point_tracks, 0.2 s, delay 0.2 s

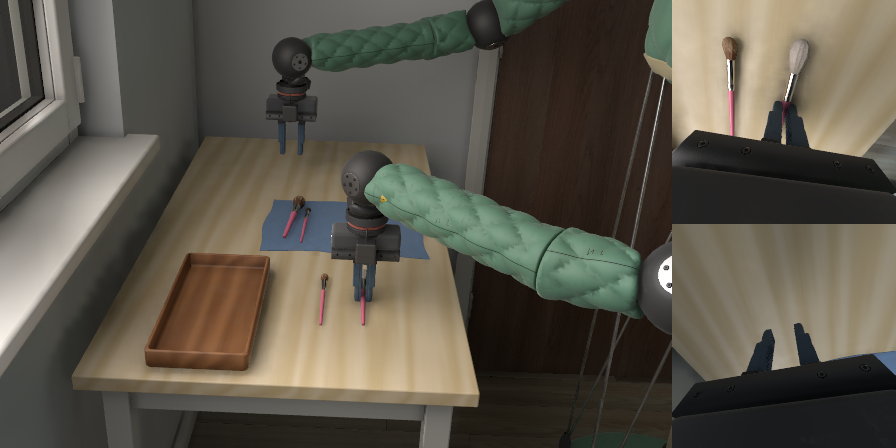R -101 -172 1786, -3 91 42, 100 5 -4, 29. L 46 116 1320, -3 91 42, 100 4 -2, 7. Base. Camera 677, 3 -91 -42
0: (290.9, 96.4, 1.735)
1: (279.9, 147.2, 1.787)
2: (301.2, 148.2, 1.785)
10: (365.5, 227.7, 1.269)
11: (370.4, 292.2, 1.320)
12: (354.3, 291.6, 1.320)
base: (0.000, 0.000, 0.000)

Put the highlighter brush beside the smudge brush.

0: (291.0, 96.4, 1.735)
1: (280.0, 147.1, 1.786)
2: (301.3, 148.2, 1.784)
10: (362.7, 198.0, 1.273)
11: (365.5, 263.4, 1.323)
12: (353.7, 262.9, 1.323)
